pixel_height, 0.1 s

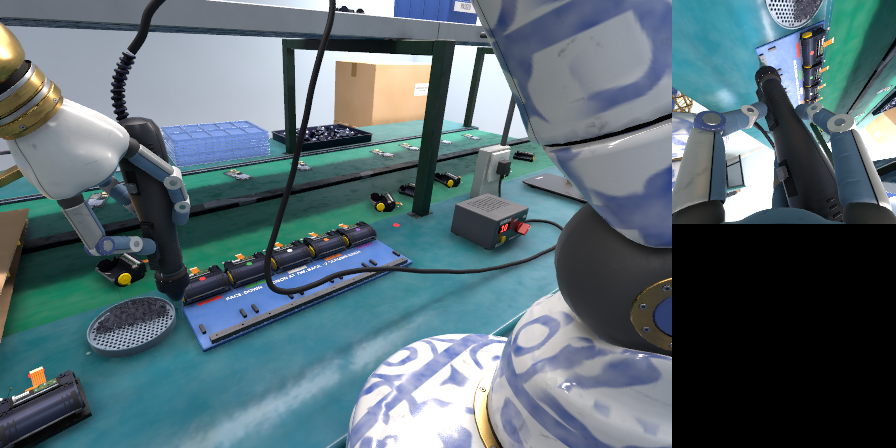R -198 181 363, 29 84 46, 10 -51 86, 35, tips 0 -30 146, 20 12 149, -22 9 149. Base. Camera 399, 1 44 90, 100 -3 0

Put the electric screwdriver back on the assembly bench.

R154219219500500499485t500508498i480489490m520491491 B500500500
